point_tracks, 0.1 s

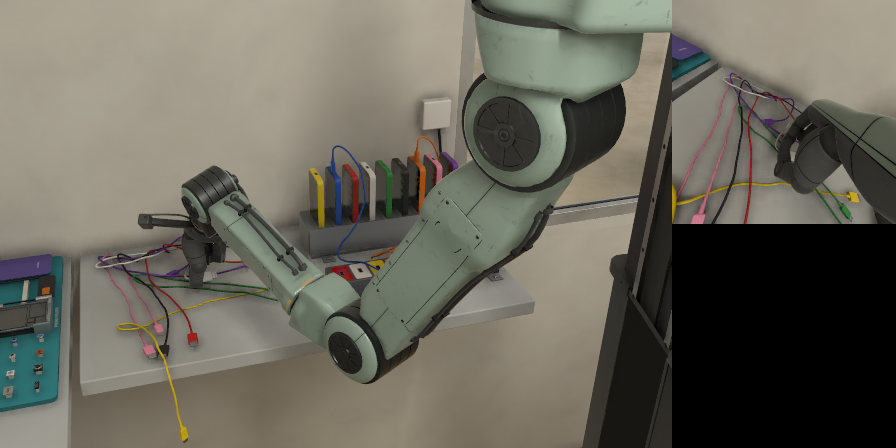R -247 101 1379, -11 88 45, -11 -46 88, 0, tips 23 49 130, 26 63 132, 8 54 75, -14 52 68. Camera 1612, -1 -88 -47
0: (198.0, 219.9, 1.324)
1: (195.5, 282.7, 1.370)
2: (196.1, 276.8, 1.387)
3: (0.023, 0.049, 0.130)
4: (0.026, 0.063, 0.132)
5: (0.008, 0.054, 0.075)
6: (-0.014, 0.052, 0.068)

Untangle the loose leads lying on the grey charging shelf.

0: (195.2, 220.2, 1.322)
1: (192.6, 283.0, 1.367)
2: (193.5, 277.1, 1.385)
3: (0.025, 0.064, 0.120)
4: (0.028, 0.048, 0.122)
5: (0.008, 0.054, 0.076)
